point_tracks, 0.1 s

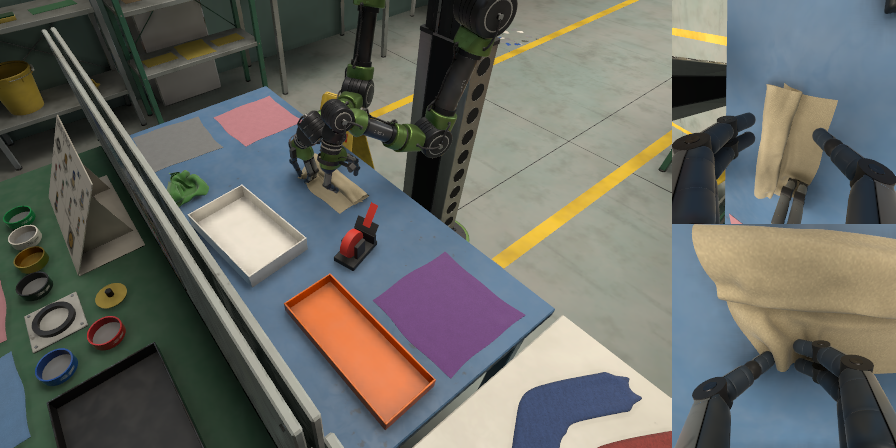R -110 -166 1455, 3 69 72, 74 47 -48, 20, tips 0 -18 144, 12 18 145, -12 18 145. L 25 -138 1311, 31 45 84, -66 73 -15, 63, tips 0 40 145, 12 -39 147, -12 -39 147. Base. Camera 944, -3 -69 -72
0: (300.2, 146.1, 1.369)
1: (299.2, 172.4, 1.465)
2: (307.3, 177.2, 1.446)
3: (0.000, -0.018, 0.144)
4: (0.012, 0.018, 0.145)
5: (-0.012, 0.018, 0.145)
10: (331.0, 156.1, 1.210)
11: (334.3, 188.2, 1.304)
12: (351.9, 169.2, 1.317)
13: (0.000, 0.040, 0.145)
14: (0.012, -0.039, 0.147)
15: (-0.012, -0.039, 0.147)
base: (0.000, 0.000, 0.000)

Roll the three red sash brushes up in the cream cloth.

0: (300.9, 146.7, 1.370)
1: (301.9, 174.1, 1.461)
2: (306.0, 176.6, 1.451)
3: (0.000, -0.001, 0.137)
4: (0.012, 0.004, 0.141)
5: (-0.012, 0.005, 0.141)
10: (330.9, 156.1, 1.210)
11: (334.2, 188.3, 1.304)
12: (351.9, 169.1, 1.317)
13: (0.000, 0.041, 0.146)
